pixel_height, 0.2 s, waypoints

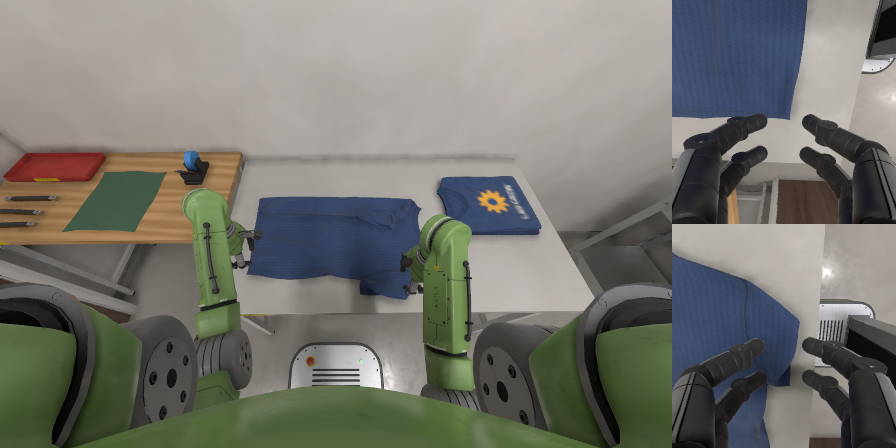R 219 667 232, 0 100 2, 2 2 -100, 36, tips 19 -26 147, 18 26 147, -18 26 147, -18 -26 147. L -282 667 303, 0 100 1, 3 1 -100, 33, tips 19 25 146, 18 -24 147, -18 -24 147, -18 25 147. Base. Head 0 58. Camera 814, 0 85 53, 100 0 0

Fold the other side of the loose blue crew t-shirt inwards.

R408279125500500500499i500500500m500500500r500500500 L245257126500500500500t500500500i500500500m500500500r500500500 B500500500 E500500
